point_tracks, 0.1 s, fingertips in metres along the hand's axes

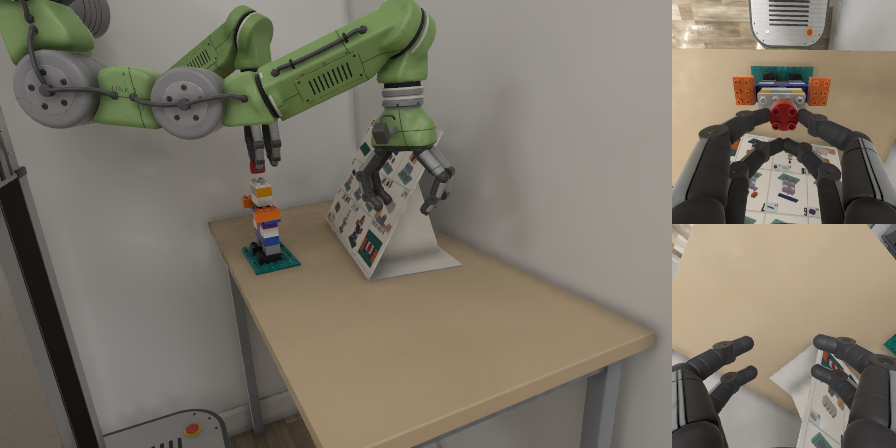R 108 -29 692, 7 95 31, -87 -9 48, 60, tips 18 -38 139, 18 38 138, -18 38 138, -18 -38 138. L -149 -131 930, 7 95 32, -37 -27 89, 24, tips 19 20 145, 18 -21 146, -18 -5 144, -18 4 145. Base. Camera 363, -8 -95 -31
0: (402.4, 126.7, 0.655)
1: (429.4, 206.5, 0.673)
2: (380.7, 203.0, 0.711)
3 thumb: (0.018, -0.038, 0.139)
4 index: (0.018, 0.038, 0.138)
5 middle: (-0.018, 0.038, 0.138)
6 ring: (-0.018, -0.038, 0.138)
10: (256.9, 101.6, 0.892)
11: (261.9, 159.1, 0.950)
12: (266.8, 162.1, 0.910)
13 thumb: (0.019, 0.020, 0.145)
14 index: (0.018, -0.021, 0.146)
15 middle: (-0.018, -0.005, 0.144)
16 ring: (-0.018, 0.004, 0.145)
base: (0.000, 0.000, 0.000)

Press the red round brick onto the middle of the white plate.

0: (402.3, 126.6, 0.655)
1: (429.3, 206.4, 0.673)
2: (380.6, 202.8, 0.711)
6 ring: (-0.018, -0.039, 0.138)
10: (257.8, 106.3, 0.893)
11: (263.6, 164.1, 0.944)
12: (266.9, 166.1, 0.917)
13 thumb: (0.019, -0.013, 0.127)
14 index: (0.018, 0.025, 0.116)
15 middle: (-0.018, 0.036, 0.111)
16 ring: (-0.018, -0.036, 0.111)
